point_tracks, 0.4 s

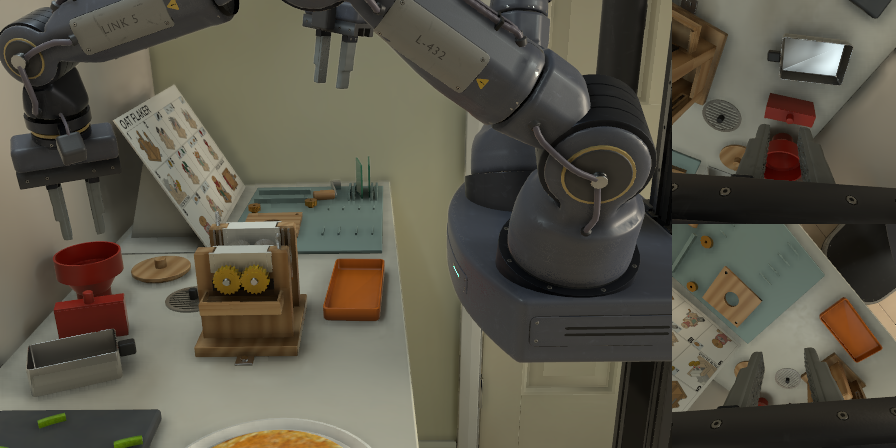R -7 -236 1114, -12 93 35, 73 32 -60, 39. L -311 1 843, -1 84 54, -93 19 -32, 27. Base. Camera 1304, -4 -94 -34
0: (339.5, -0.2, 1.072)
1: (317.5, 73.7, 1.131)
2: (344.0, 80.6, 1.096)
10: (61.7, 135.1, 0.777)
11: (61.3, 227.9, 0.835)
12: (101.4, 220.4, 0.850)
base: (0.000, 0.000, 0.000)

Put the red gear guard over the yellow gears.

0: (332.6, -11.5, 1.157)
1: (323.8, 59.6, 1.221)
2: (344.4, 62.7, 1.177)
10: (61.5, 186.8, 0.837)
11: (61.1, 266.8, 0.901)
12: (98.5, 261.8, 0.911)
